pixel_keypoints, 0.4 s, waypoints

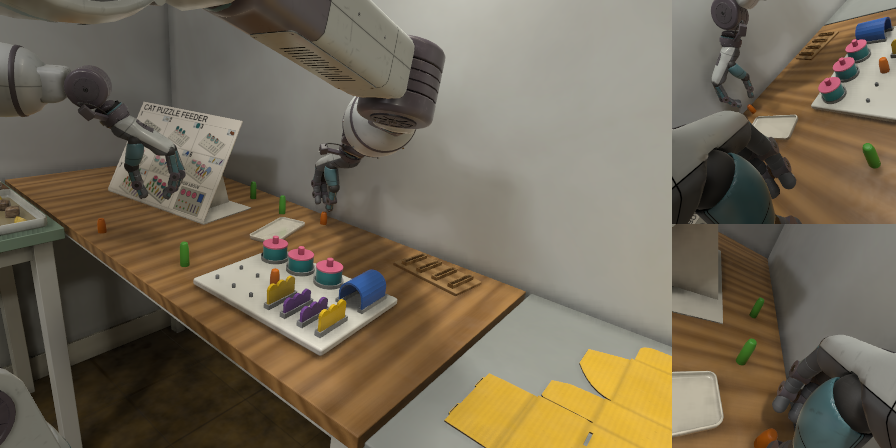R -29 -64 1308, -11 91 40, -41 -41 81, 30, tips 22 33 153, 33 83 154, 9 83 154. L -416 -78 1073, -8 93 36, -94 5 -35, 30, tips 22 -33 153, 34 -83 155, 9 -84 154. Base. Camera 473, 8 -93 -35

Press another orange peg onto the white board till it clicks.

R493407501493475499485463504t500500500i500501500m500500500 L316371500310448501329447498t500500500i500500501m500500500 B500500500
